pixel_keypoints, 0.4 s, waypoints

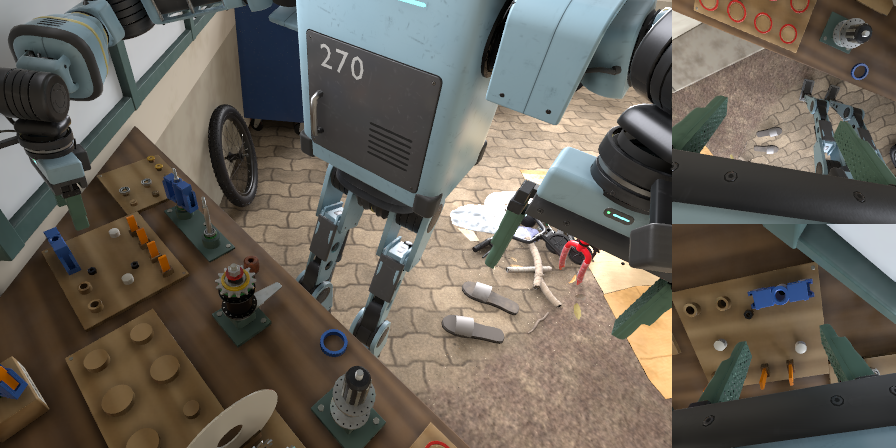R -467 -24 683, -15 77 62, -71 -52 47, 71. L 209 59 366, -8 72 69, -78 -48 40, 110. Base. Camera 1427, 8 -72 -69

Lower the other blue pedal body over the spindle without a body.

R195416495225526490208484494 L796443500 B500500500
